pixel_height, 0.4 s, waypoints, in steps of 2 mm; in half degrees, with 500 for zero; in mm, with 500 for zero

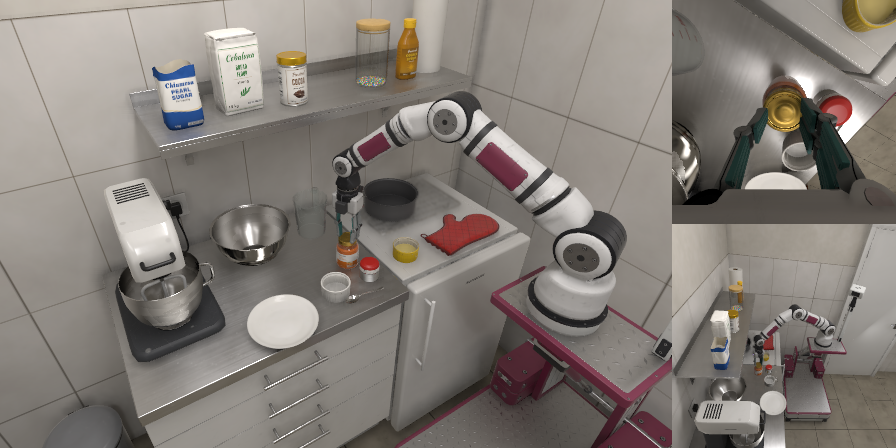R 30 816 1116, 0 100 0, 86 0 -50, 43. Camera 1810, 0 57 82, 100 1 0

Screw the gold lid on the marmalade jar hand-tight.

R347239484500556501497
